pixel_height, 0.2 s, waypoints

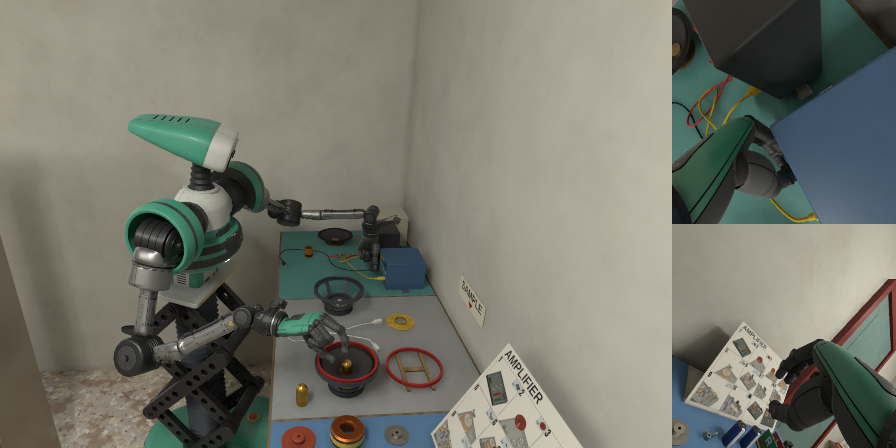R 17 649 822, 69 63 -36, 64 -76 -10, 29, tips 15 25 124, 23 68 125, 6 69 126, -10 40 66, -21 39 59. L 170 838 1577, 10 84 -53, 13 -54 -83, 7, tips 15 -34 125, 22 -56 126, 6 -57 125, -10 -43 56, -22 -42 51. Base. Camera 886, 1 38 92, 100 -2 0

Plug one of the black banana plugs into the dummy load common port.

R336350237500500500501t500500500i500500500m500500500l500500500 L374267047500500500493t503473489i498514494m499511494r500500500l501501501 B500500500
